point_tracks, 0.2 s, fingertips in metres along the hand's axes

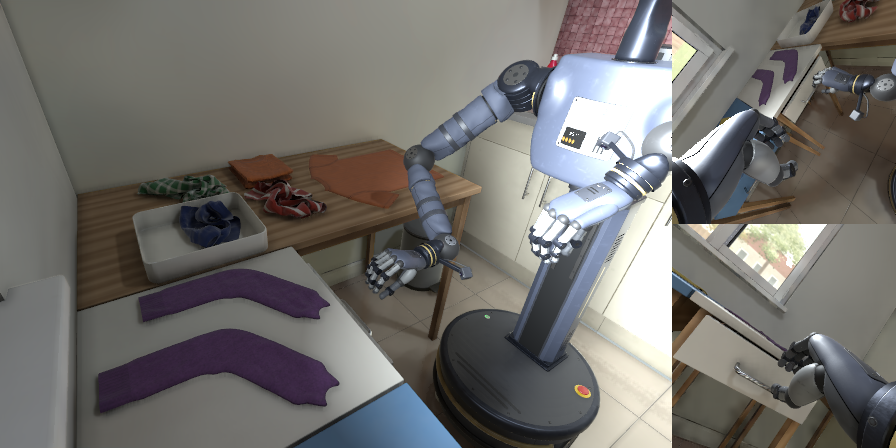R 105 158 863, -68 73 -2, -52 -51 -69, 28, tips 15 26 125, 21 68 125, 4 68 125, -12 69 122, -27 71 109. L 383 44 640, -2 85 52, 100 0 4, 31, tips 15 -24 124, 21 -70 125, 4 -70 125, -12 -71 122, -27 -73 109. Base. Camera 677, 2 -85 -52
0: (413.5, 252.6, 0.865)
1: (383.5, 293.4, 0.879)
2: (374.7, 285.8, 0.846)
3 thumb: (0.015, 0.026, 0.125)
4 index: (0.021, 0.068, 0.125)
5 middle: (0.004, 0.068, 0.125)
6 ring: (-0.012, 0.069, 0.122)
7 little: (-0.027, 0.071, 0.109)
10: (578.3, 186.3, 0.578)
11: (567.1, 248.1, 0.641)
12: (538.6, 248.1, 0.639)
13 thumb: (0.015, -0.024, 0.124)
14 index: (0.021, -0.070, 0.125)
15 middle: (0.004, -0.070, 0.125)
16 ring: (-0.012, -0.071, 0.122)
17 little: (-0.027, -0.073, 0.109)
base: (0.000, 0.000, 0.000)

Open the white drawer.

0: (410.0, 265.6, 0.863)
1: (379.2, 306.0, 0.875)
2: (370.7, 298.4, 0.842)
10: (578.2, 186.3, 0.578)
11: (566.9, 248.1, 0.641)
12: (538.5, 248.1, 0.639)
13 thumb: (0.015, -0.023, 0.124)
14 index: (0.021, -0.071, 0.125)
